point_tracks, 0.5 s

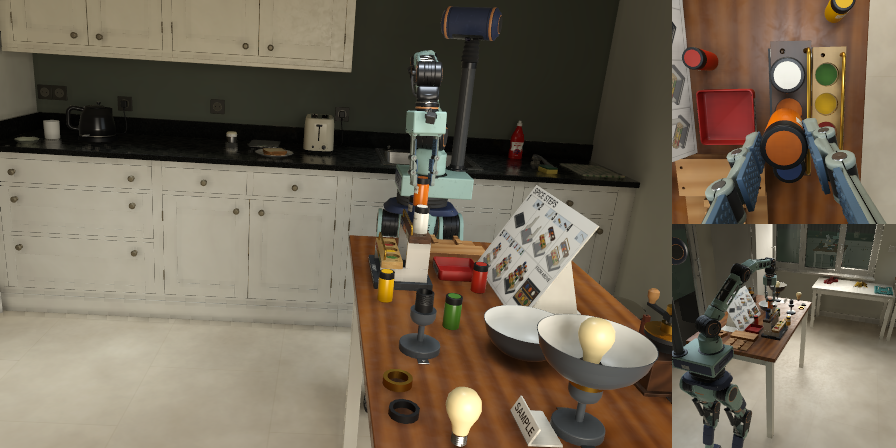R 240 -128 1633, -3 98 20, -96 2 -26, 38. Base. Camera 624, 6 -96 -29
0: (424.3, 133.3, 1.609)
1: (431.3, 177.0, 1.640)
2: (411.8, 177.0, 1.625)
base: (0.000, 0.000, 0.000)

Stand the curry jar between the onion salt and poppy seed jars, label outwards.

0: (422.4, 141.1, 1.615)
1: (427.7, 184.6, 1.645)
2: (411.2, 184.6, 1.631)
